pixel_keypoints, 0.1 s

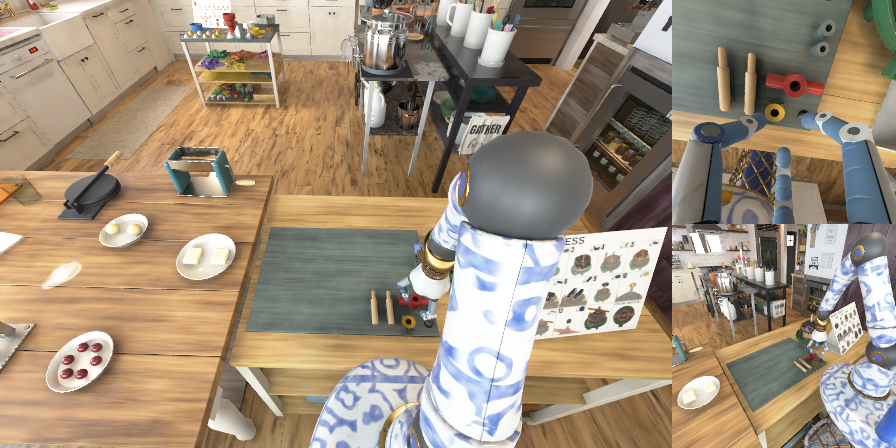R 220 202 747, 0 67 74, 93 28 -25, 46, tips 0 -31 146, 27 15 146, -27 15 146. Base. Camera 795, 0 -68 -74

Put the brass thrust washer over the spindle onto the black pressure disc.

R588592509566618511589636503t500501501i501501500m500500500
